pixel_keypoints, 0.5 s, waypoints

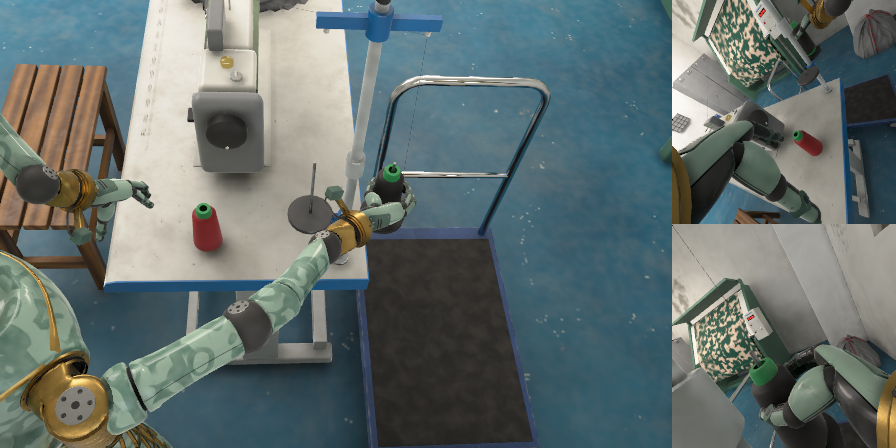R 99 -71 1159, 11 -66 74, 99 16 -1, 39, tips 13 12 104, 17 62 105, 3 64 106. L -357 -8 1074, -9 55 83, -66 59 -46, 81, tips 13 10 103, 18 -89 104, 3 -89 105. Camera 1941, 8 -55 -83

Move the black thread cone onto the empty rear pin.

R548510507540442506564447506t502523495i499485497m500491498 L275431507
